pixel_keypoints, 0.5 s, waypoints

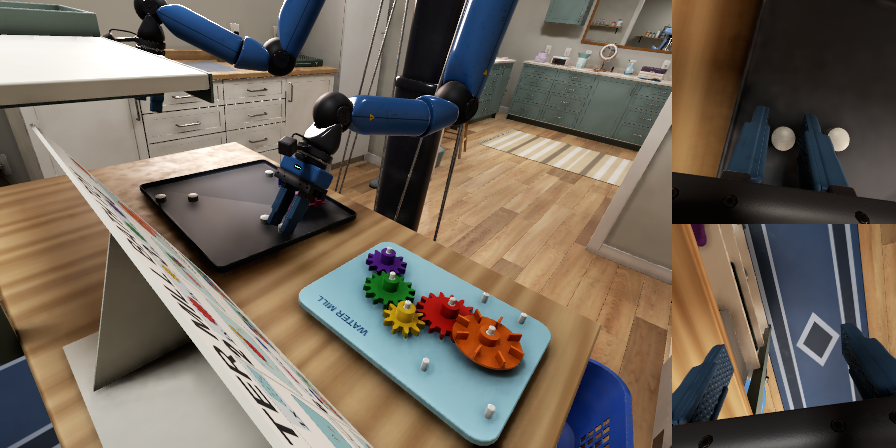R -503 -329 957, -26 86 43, -69 -48 54, 94. L -102 -2 673, -44 89 10, -73 -41 55, 28. Camera 377, 9 -85 -51

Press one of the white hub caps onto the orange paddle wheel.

L473401490442486479449492501
